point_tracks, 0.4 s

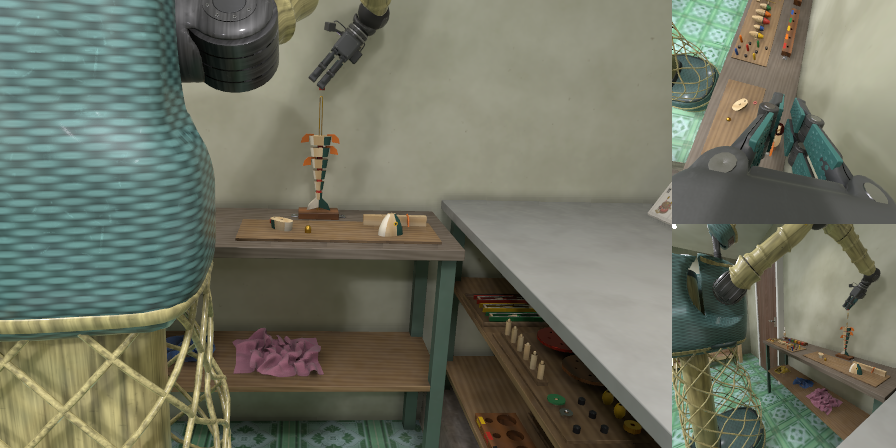R -47 -409 1626, -65 73 19, -2 -27 96, 12. Base. Camera 463, 3 -96 -28
0: (346.3, 44.2, 1.603)
1: (318.2, 78.0, 1.610)
2: (318.3, 77.7, 1.641)
base: (0.000, 0.000, 0.000)

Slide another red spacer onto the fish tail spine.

0: (345.9, 44.3, 1.610)
1: (318.1, 78.0, 1.622)
2: (318.0, 77.7, 1.642)
